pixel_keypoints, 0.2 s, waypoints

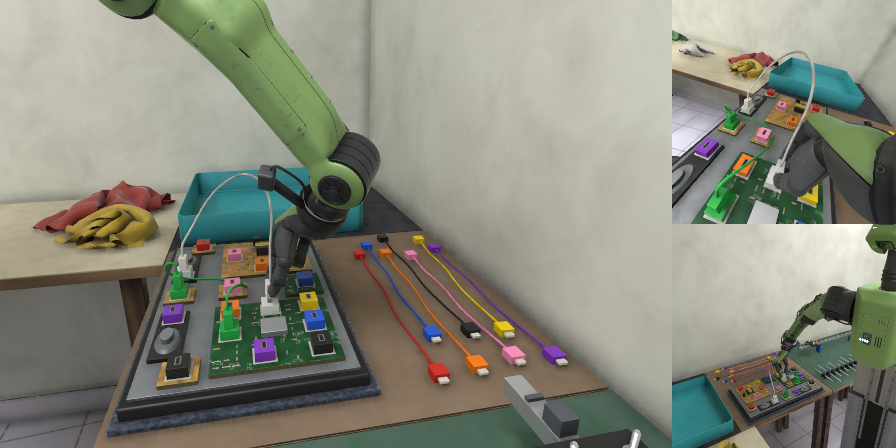R -90 83 637, -35 91 21, -19 -29 94, 7, tips 13 31 124, 16 60 125, 7 45 63, -10 43 56. Base. Camera 359, -1 -95 -32

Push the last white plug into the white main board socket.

R464471501437591505436583496t501516495i502484494m500500500r500500500 B500500501
